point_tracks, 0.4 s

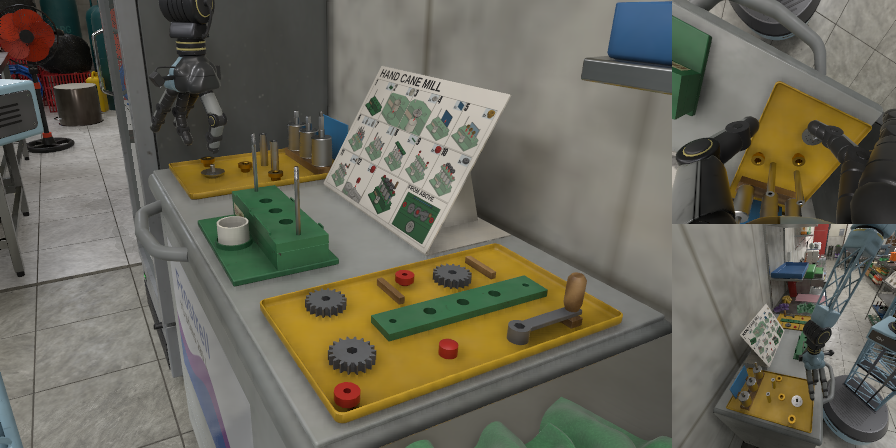R -298 -186 1195, -1 92 39, -75 -26 60, 66, tips 0 -46 175, 30 124 157, 0 43 178, -30 125 157. Base. Camera 1286, 0 -92 -39
0: (193.5, 81.8, 1.148)
1: (210.6, 141.4, 1.169)
2: (187.0, 134.7, 1.221)
3: (0.000, -0.046, 0.175)
4: (0.030, 0.124, 0.157)
5: (0.000, 0.043, 0.178)
6: (-0.030, 0.125, 0.157)
base: (0.000, 0.000, 0.000)

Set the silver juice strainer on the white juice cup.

0: (201.8, 76.3, 1.240)
1: (219.3, 131.3, 1.263)
2: (194.8, 126.1, 1.312)
3: (0.000, -0.047, 0.175)
4: (0.030, 0.125, 0.158)
5: (0.000, 0.044, 0.178)
